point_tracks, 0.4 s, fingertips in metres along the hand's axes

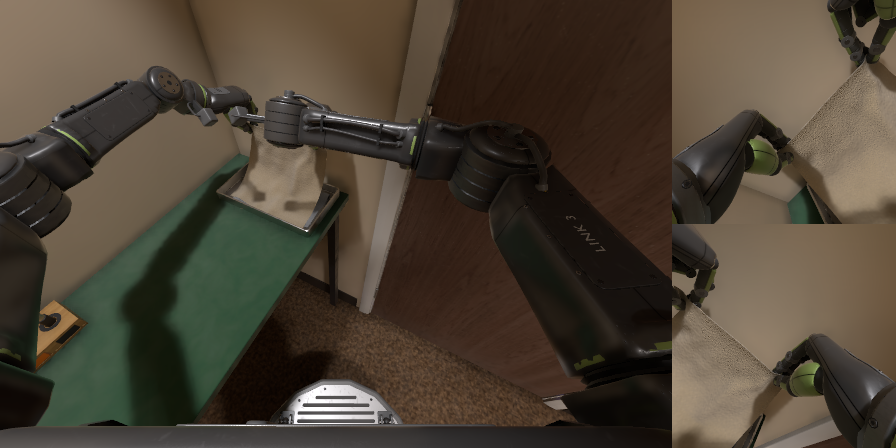R -47 -189 627, 9 32 94, 25 -92 30, 0, tips 16 41 125, 24 51 126, 8 48 126, -10 43 56, -22 42 51. L -218 -249 692, 15 35 93, -64 75 -17, 0, tips 15 -41 124, 25 -50 126, 6 -52 125, -10 -43 56, -22 -42 51. Base. Head 0 52. Camera 553, 0 -61 -79
0: (305.1, 103.3, 0.514)
1: (313.8, 145.2, 0.624)
2: (316.1, 138.0, 0.630)
3 thumb: (0.016, 0.041, 0.125)
4 index: (0.024, 0.051, 0.126)
5 middle: (0.008, 0.048, 0.126)
6 ring: (-0.010, 0.043, 0.056)
7 little: (-0.022, 0.042, 0.051)
10: (225.4, 88.4, 0.581)
11: (247.4, 128.8, 0.691)
12: (252.8, 123.5, 0.694)
13 thumb: (0.015, -0.041, 0.124)
14 index: (0.025, -0.050, 0.126)
15 middle: (0.006, -0.052, 0.125)
16 ring: (-0.010, -0.043, 0.056)
17 little: (-0.022, -0.042, 0.051)
base: (0.000, 0.000, 0.000)
head: (0.001, 0.906)

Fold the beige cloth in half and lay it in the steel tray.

0: (306.8, 117.0, 0.538)
1: (316.9, 151.8, 0.651)
2: (318.9, 144.5, 0.655)
3 thumb: (0.016, 0.056, 0.120)
4 index: (0.022, 0.044, 0.123)
5 middle: (0.006, 0.042, 0.123)
6 ring: (-0.011, 0.043, 0.055)
10: (229.6, 101.6, 0.605)
11: (252.3, 136.0, 0.717)
12: (257.2, 130.4, 0.719)
13 thumb: (0.016, -0.052, 0.119)
14 index: (0.022, -0.043, 0.123)
15 middle: (0.005, -0.046, 0.122)
head: (-0.001, 0.905)
